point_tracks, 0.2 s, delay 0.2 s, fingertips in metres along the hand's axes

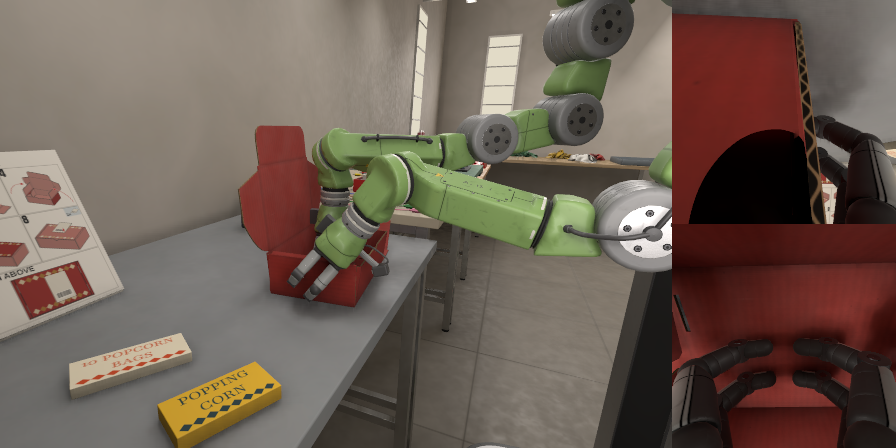R -5 103 802, -2 97 26, -31 24 -92, 18, tips 18 -17 128, 18 17 128, -18 16 128, -18 -16 128. L -57 112 667, -59 71 37, -30 23 -92, 14, tips 18 14 130, 18 -16 130, -18 -15 130, -18 14 130. Base. Camera 300, 2 -97 -25
0: (333.7, 216.5, 0.771)
1: (335.2, 267.9, 0.820)
2: (329.6, 274.2, 0.785)
3 thumb: (0.018, -0.017, 0.128)
4 index: (0.018, 0.017, 0.128)
5 middle: (-0.018, 0.016, 0.128)
6 ring: (-0.018, -0.016, 0.128)
10: (343.5, 238.7, 0.623)
11: (299.2, 289.7, 0.652)
12: (306.5, 282.2, 0.683)
13 thumb: (0.018, 0.014, 0.130)
14 index: (0.018, -0.016, 0.130)
15 middle: (-0.018, -0.015, 0.130)
16 ring: (-0.018, 0.014, 0.130)
base: (0.000, 0.000, 0.000)

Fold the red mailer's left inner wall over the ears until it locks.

0: (334.8, 183.9, 0.772)
1: (336.4, 237.2, 0.820)
2: (331.2, 241.9, 0.787)
3 thumb: (0.018, -0.016, 0.130)
4 index: (0.018, 0.016, 0.129)
5 middle: (-0.018, 0.016, 0.130)
6 ring: (-0.018, -0.016, 0.130)
10: (343.2, 239.6, 0.623)
11: (298.9, 290.3, 0.652)
12: (305.9, 283.1, 0.683)
13 thumb: (0.019, 0.015, 0.131)
14 index: (0.018, -0.015, 0.131)
15 middle: (-0.018, -0.015, 0.131)
16 ring: (-0.018, 0.014, 0.131)
